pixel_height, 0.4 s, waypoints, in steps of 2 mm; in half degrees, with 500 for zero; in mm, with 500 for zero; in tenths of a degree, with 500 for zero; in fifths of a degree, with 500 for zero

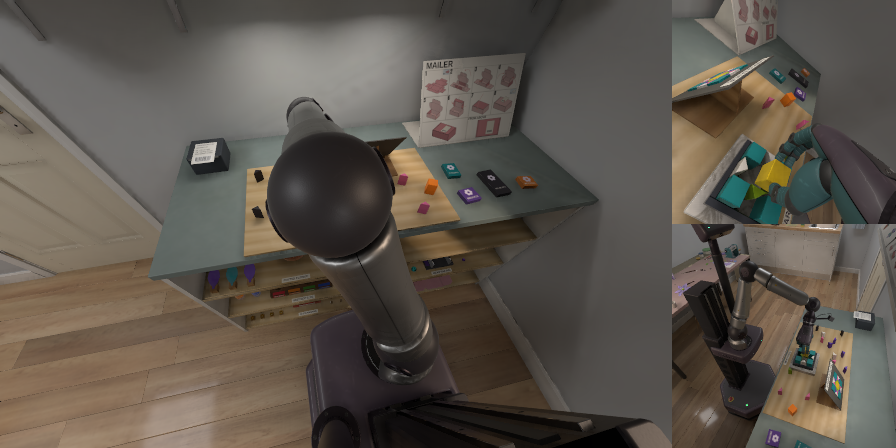R 45 464 490, 0 100 0, 98 0 19, 26, tips 15 25 124, 24 66 125, 6 66 125, -10 43 56, -22 42 51. Base. Head -12 54. Camera 1418, 0 81 58, 100 0 0

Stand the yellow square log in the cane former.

R351179475500500503485t502521494i499490497m500490496r500500500l501499501 B500500500
